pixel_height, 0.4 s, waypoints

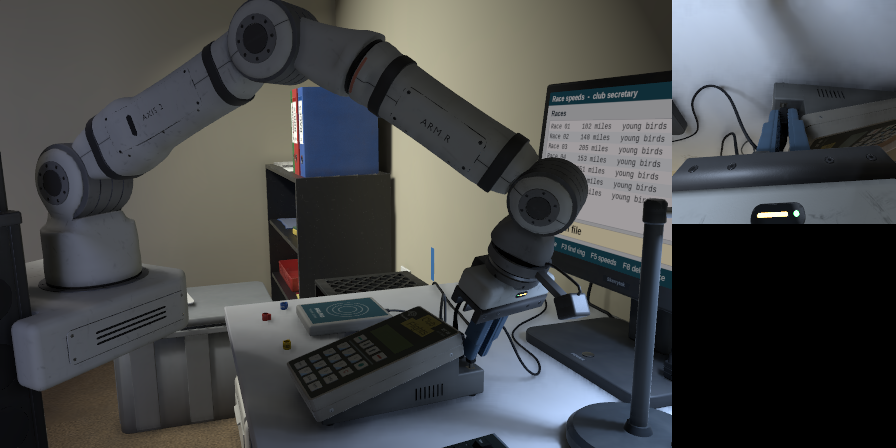R 171 283 670, -23 90 37, -85 -1 -52, 10. Camera 351, 0 18 98, 100 2 0

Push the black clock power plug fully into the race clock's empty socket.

R473357051500500500490
